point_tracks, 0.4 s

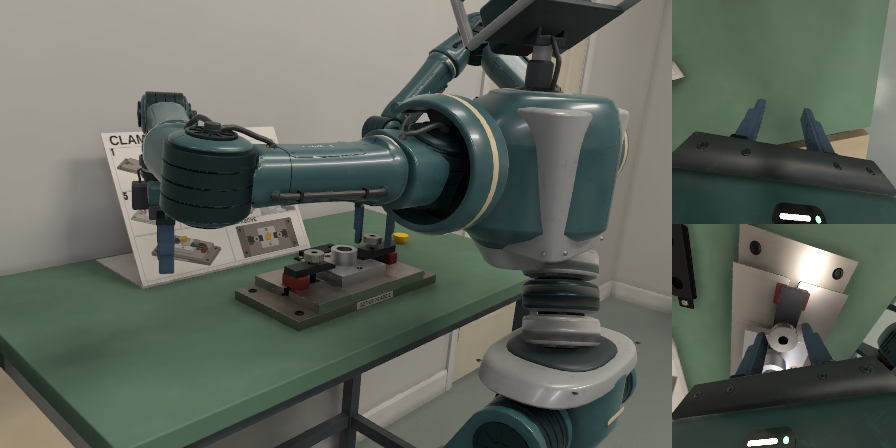R 73 30 1214, -7 96 26, 96 14 -26, 48. L -250 50 900, -7 96 26, 30 27 -92, 50. Base. Camera 431, 7 -96 -26
0: (377.2, 178.3, 1.182)
1: (355.3, 235.5, 1.223)
2: (389.0, 240.5, 1.205)
10: (164.0, 176.8, 0.869)
11: (165.7, 265.2, 0.868)
12: (163.5, 250.0, 0.932)
base: (0.000, 0.000, 0.000)

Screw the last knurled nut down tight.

0: (377.3, 178.0, 1.182)
1: (358.0, 239.4, 1.195)
2: (385.6, 235.8, 1.233)
10: (164.1, 176.8, 0.869)
11: (165.8, 265.2, 0.868)
12: (163.6, 249.9, 0.932)
